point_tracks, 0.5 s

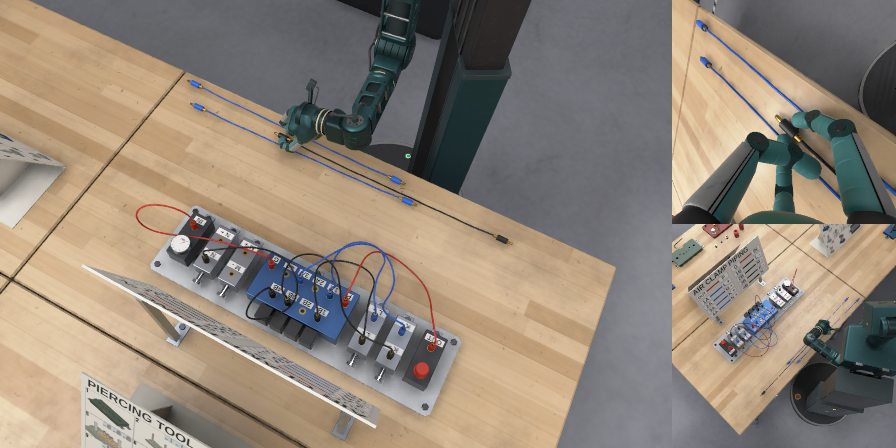R -131 -230 1460, -56 8 83, 68 61 40, 30, tips 0 29 107, 17 10 152, -17 10 153. Base. Camera 1233, 2 -44 -90
0: (307.6, 120.6, 1.361)
1: (275.7, 124.7, 1.450)
2: (289.8, 138.1, 1.470)
3: (0.000, 0.029, 0.107)
4: (0.017, 0.010, 0.152)
5: (-0.017, 0.010, 0.153)
base: (0.000, 0.000, 0.000)

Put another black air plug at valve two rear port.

0: (307.8, 122.0, 1.365)
1: (275.9, 126.0, 1.454)
2: (290.0, 139.4, 1.474)
3: (0.000, 0.030, 0.107)
